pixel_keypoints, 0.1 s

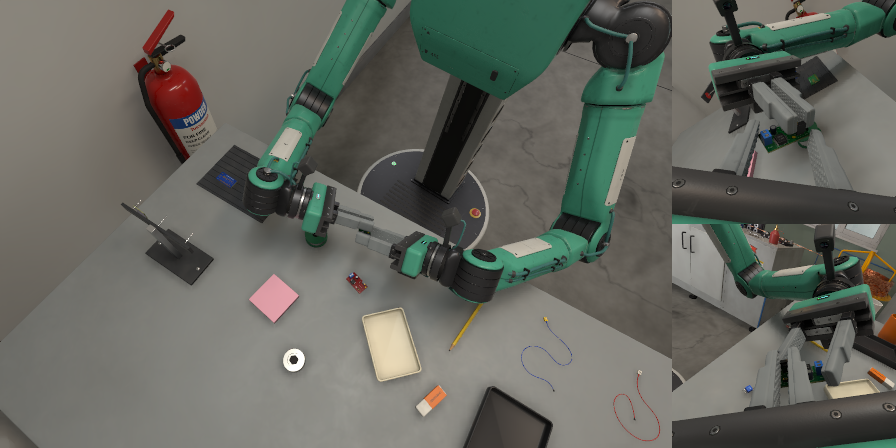R 60 -3 710, 95 29 12, -7 58 -81, 8. L 64 22 705, -85 -32 42, 50 -20 84, 49. Camera 768, 0 -46 -89

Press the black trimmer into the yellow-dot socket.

R471469499530491494529500504 L590548499538510493525519505
